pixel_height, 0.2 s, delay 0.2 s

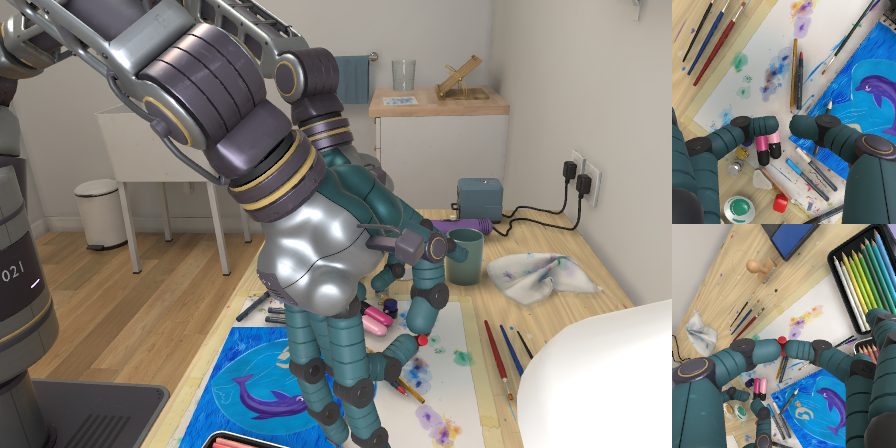R 75 344 481, 52 83 17, -60 50 -63, 3, tips 0 -19 208, 37 125 232, 0 13 211, -37 124 232. L 36 413 705, 24 93 -27, -85 7 -53, 13, tips 0 22 208, 37 -160 211, 0 -19 210, -37 -164 207. Camera 514, -2 38 92, 100 4 0

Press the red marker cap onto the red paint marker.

R416340170500500500497t500508496i500500500m500488493r500500500 L383349043499500497499t500500500i500494494m500500500r500500500
